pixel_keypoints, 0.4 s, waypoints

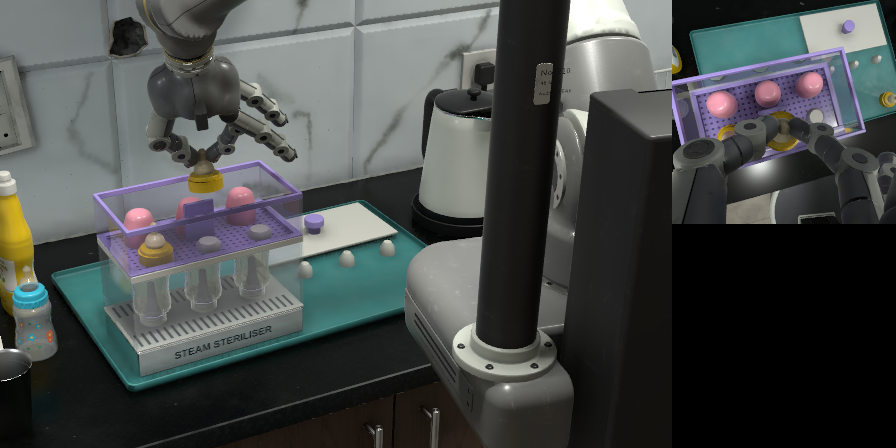R -177 -97 1484, -2 56 83, 97 -18 15, 7, tips 0 -17 176, 30 111 167, 0 13 178, -30 110 168. Base. Camera 874, 1 -90 -44

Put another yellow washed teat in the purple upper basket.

R361366517361449517375445516t500503499i500500500m500495498r500500500 B500500500
